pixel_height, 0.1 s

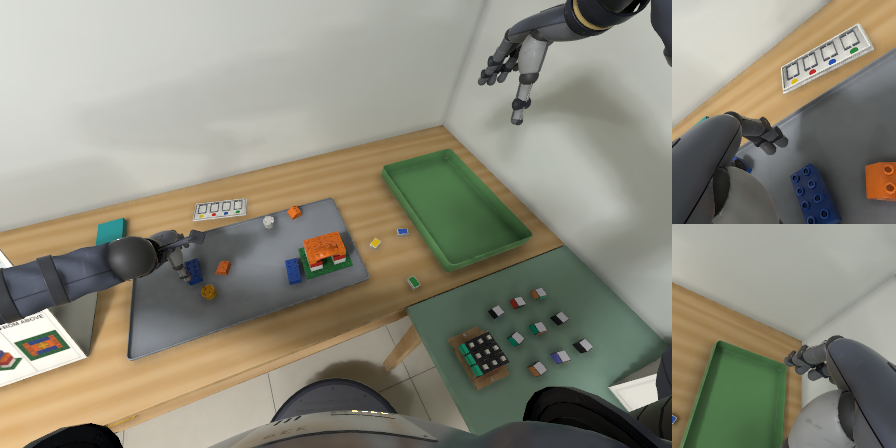R 266 233 428, 0 100 0, -7 0 100, 96, tips 15 -12 123, 21 106 124, 4 106 125, -13 107 122, -28 104 102. L -374 597 325, 0 100 0, 42 0 -91, 84, tips 15 1 124, 24 -97 125, 6 -98 125, -10 -40 66, -22 -39 60. Camera 666, 0 81 59, 100 0 0

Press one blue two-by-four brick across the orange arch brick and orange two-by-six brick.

R500095433500500500500 L185263056500500500489t500495500i500506500m500504500r500500500l500500500
